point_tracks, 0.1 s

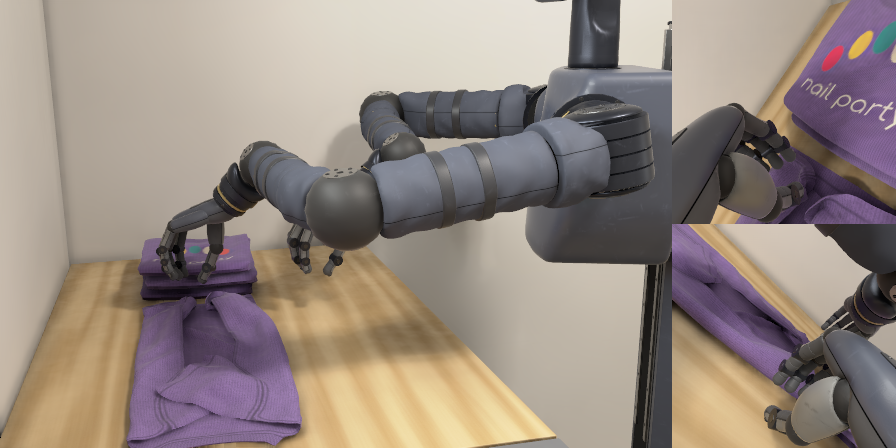R -28 65 1213, -23 96 17, -91 -15 -38, 21, tips 15 29 124, 21 65 125, 4 65 125, -13 65 122, -28 68 109. L -231 78 1247, -14 97 20, 95 19 -24, 21, tips 15 -29 124, 21 -64 126, 4 -65 125, -12 -66 122, -28 -67 109. Base. Camera 1226, -2 -97 -23
0: (334.7, 190.6, 1.192)
1: (329.0, 266.3, 1.221)
2: (304.7, 262.8, 1.205)
3: (0.015, 0.029, 0.124)
4: (0.021, 0.065, 0.125)
5: (0.004, 0.065, 0.125)
6: (-0.013, 0.065, 0.122)
7: (-0.028, 0.068, 0.109)
10: (199.1, 198.7, 1.223)
11: (203.1, 274.1, 1.243)
12: (180.0, 269.0, 1.252)
13: (0.015, -0.029, 0.124)
14: (0.021, -0.064, 0.126)
15: (0.004, -0.065, 0.125)
16: (-0.012, -0.066, 0.122)
17: (-0.028, -0.067, 0.109)
base: (0.000, 0.000, 0.000)

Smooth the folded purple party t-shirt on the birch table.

0: (334.5, 190.4, 1.192)
1: (328.8, 266.1, 1.221)
2: (304.6, 262.7, 1.205)
3: (0.015, 0.029, 0.125)
4: (0.021, 0.065, 0.126)
5: (0.004, 0.066, 0.125)
6: (-0.012, 0.065, 0.122)
10: (196.2, 196.6, 1.221)
11: (199.9, 272.3, 1.239)
12: (177.3, 267.0, 1.250)
13: (0.015, -0.028, 0.125)
15: (0.004, -0.066, 0.125)
